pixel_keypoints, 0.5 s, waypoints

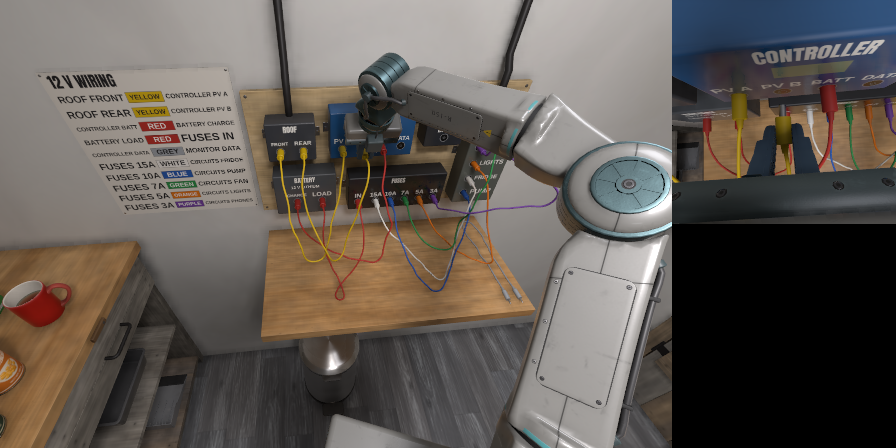R 69 -167 721, -6 31 95, 99 -7 8, 16. Base. Head 15 43. Camera 1576, 0 -73 -68

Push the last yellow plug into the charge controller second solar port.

R537349510524396510532396508 B500500500
